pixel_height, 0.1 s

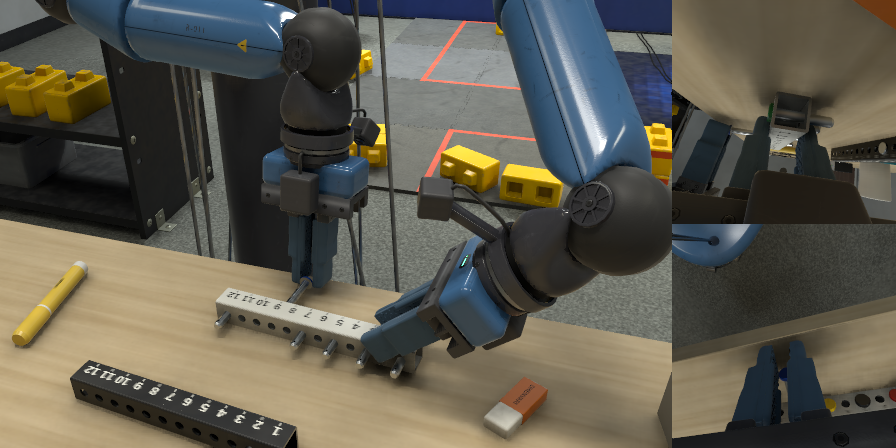R -36 408 588, -7 98 -16, 92 0 -40, 13. L 34 396 473, -68 67 30, -40 0 -92, 25. Camera 427, -2 52 86, 100 3 0

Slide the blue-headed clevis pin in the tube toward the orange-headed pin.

R309268018500500500487 L387330031500500500475
